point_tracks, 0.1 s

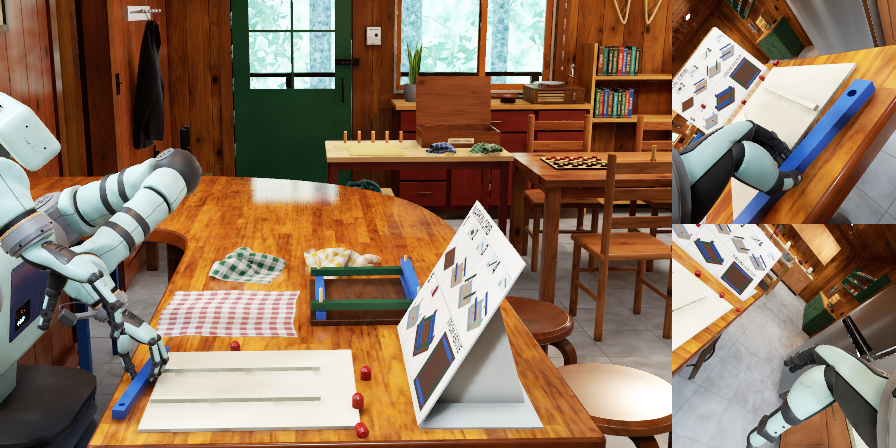R -319 127 1069, 1 97 25, 98 4 -20, 81, tips 13 -10 103, 18 89 104, 3 90 105. L -331 258 1462, 0 97 26, -99 -3 11, 15, tips 13 -26 104, 18 -54 105, 3 -54 105. Base. Camera 1626, 0 -97 -24
0: (71.7, 231.8, 1.040)
1: (42.8, 321.9, 1.079)
2: (116.9, 327.4, 1.059)
3: (0.013, -0.010, 0.103)
4: (0.018, 0.089, 0.104)
5: (0.003, 0.090, 0.105)
10: (137.0, 307.7, 1.431)
11: (131.3, 373.2, 1.464)
12: (151.3, 374.2, 1.460)
13: (0.013, -0.026, 0.104)
14: (0.018, -0.054, 0.105)
15: (0.003, -0.054, 0.105)
base: (0.000, 0.000, 0.000)

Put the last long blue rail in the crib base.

0: (71.8, 231.9, 1.040)
1: (42.7, 322.0, 1.079)
2: (116.9, 327.6, 1.059)
10: (136.6, 295.4, 1.426)
11: (135.1, 361.5, 1.459)
12: (147.0, 362.1, 1.457)
13: (0.014, -0.039, 0.100)
14: (0.018, -0.046, 0.102)
15: (0.004, -0.049, 0.103)
